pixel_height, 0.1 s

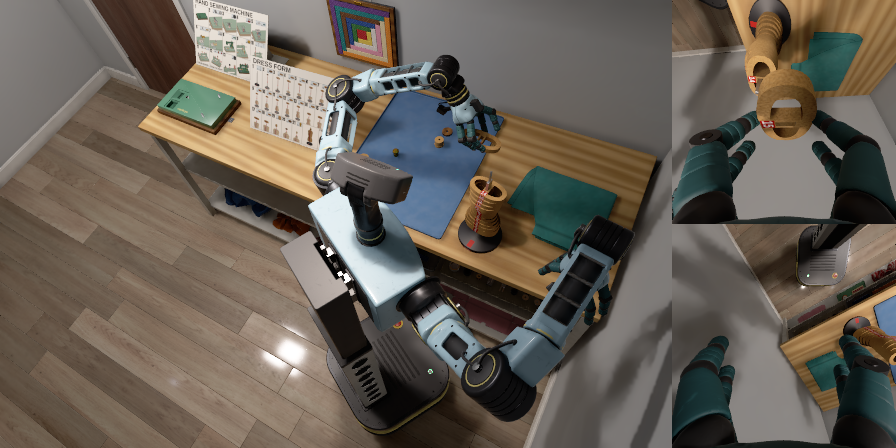R 334 1013 397, 0 100 0, -50 0 87, 112, tips 19 -66 131, 19 66 131, -19 66 131, -19 -66 131. L 232 1080 878, 47 81 -34, 59 0 81, 49, tips 20 34 132, 19 -30 132, -19 -41 131, -19 41 131. Base. Camera 1504, -14 85 51, 99 16 0

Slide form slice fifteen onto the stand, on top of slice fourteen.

R571289491500500500500i500500500m500500500 L492152426500510500485t500490499i500517496m500500500r500500500 B500500500
